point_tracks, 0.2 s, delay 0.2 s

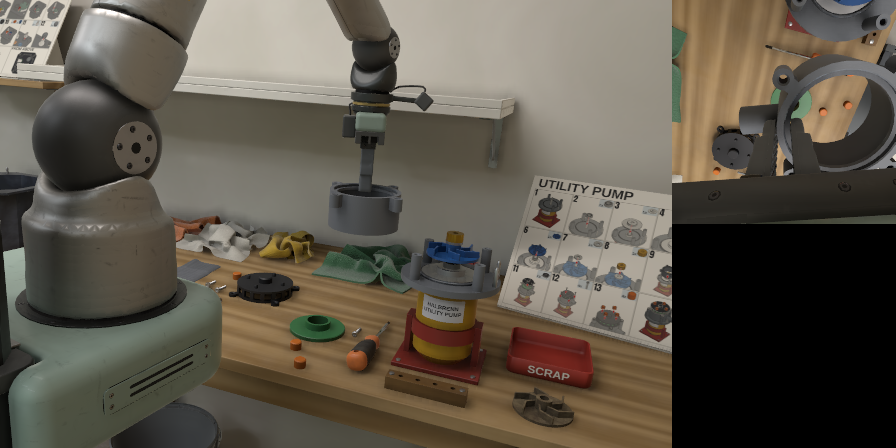R 50 -69 974, -6 96 26, -3 26 -97, 12. Base. Camera 448, 7 -97 -25
0: (369.8, 111.2, 0.943)
1: (364.1, 180.7, 0.989)
2: (364.4, 184.2, 0.958)
base: (0.000, 0.000, 0.000)

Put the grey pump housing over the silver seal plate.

0: (421.5, 59.8, 0.880)
1: (417.3, 137.5, 0.918)
2: (409.7, 137.8, 0.904)
